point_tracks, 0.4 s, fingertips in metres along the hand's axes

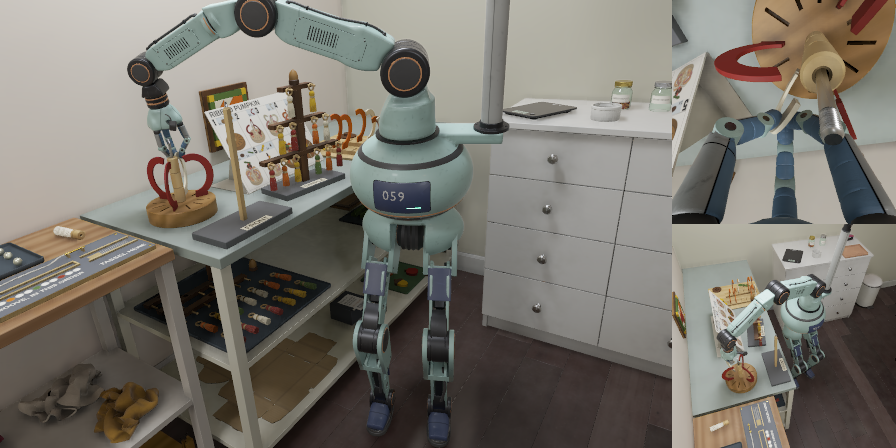R -463 -203 1442, 14 82 56, -99 15 3, 1, tips 0 -11 147, 6 4 146, -5 5 147. Base. Camera 1283, -7 -91 -40
0: (161.8, 114.5, 1.375)
1: (179.2, 152.7, 1.442)
2: (172.2, 153.8, 1.443)
3 thumb: (0.000, -0.011, 0.147)
4 index: (0.006, 0.004, 0.146)
5 middle: (-0.005, 0.005, 0.147)
base: (0.000, 0.000, 0.000)

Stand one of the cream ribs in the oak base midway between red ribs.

0: (161.9, 115.3, 1.376)
1: (181.1, 153.2, 1.443)
2: (170.5, 154.8, 1.444)
3 thumb: (0.000, 0.006, 0.136)
4 index: (-0.014, -0.008, 0.131)
5 middle: (0.017, -0.009, 0.130)
